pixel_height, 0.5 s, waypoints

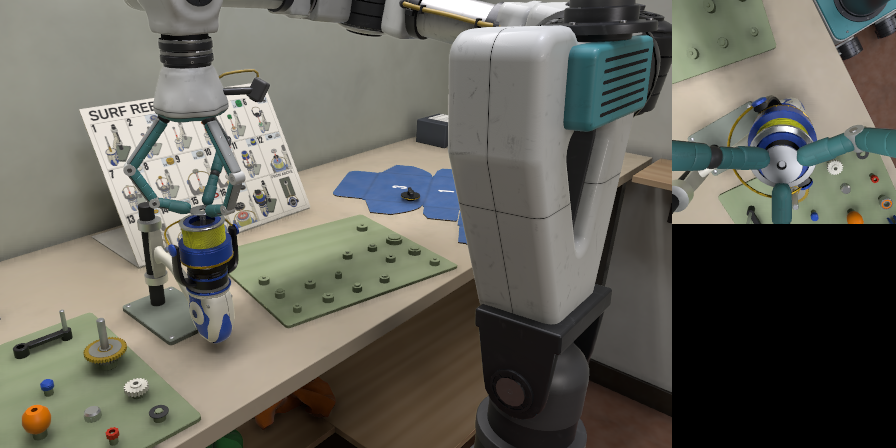R -169 303 701, 0 100 0, -24 1 -97, 24, tips 0 -19 166, 17 8 167, -17 8 167. Camera 486, 0 39 92, 100 -1 0

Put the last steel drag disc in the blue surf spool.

R202232173500500500485t500504498i495497498m505497497
